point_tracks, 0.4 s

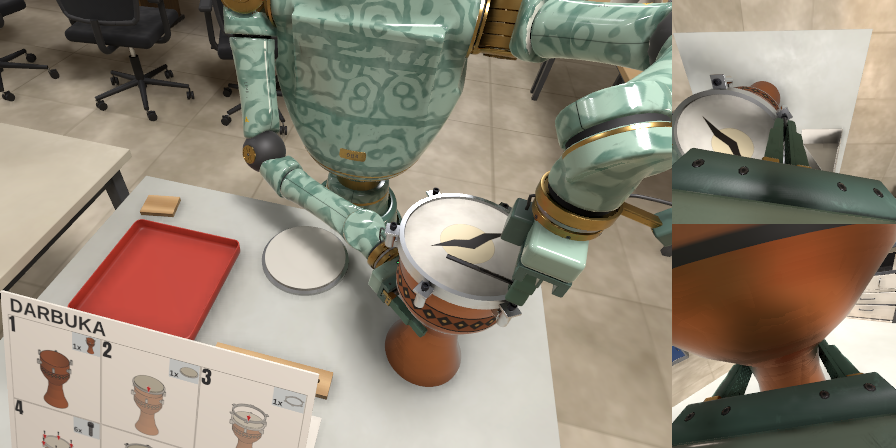R 173 152 702, 59 68 -45, -80 40 -44, 82. L 210 76 479, -5 68 73, -47 63 -62, 4. Base. Camera 732, 5 -69 -72
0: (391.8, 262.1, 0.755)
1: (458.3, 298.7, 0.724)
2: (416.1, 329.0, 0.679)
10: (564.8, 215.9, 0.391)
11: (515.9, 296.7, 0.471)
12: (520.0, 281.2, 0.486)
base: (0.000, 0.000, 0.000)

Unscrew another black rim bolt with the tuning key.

0: (391.8, 262.3, 0.755)
1: (456.4, 300.1, 0.722)
2: (418.5, 327.5, 0.682)
10: (577.4, 198.5, 0.391)
11: (525.1, 280.1, 0.473)
12: (531.5, 269.4, 0.484)
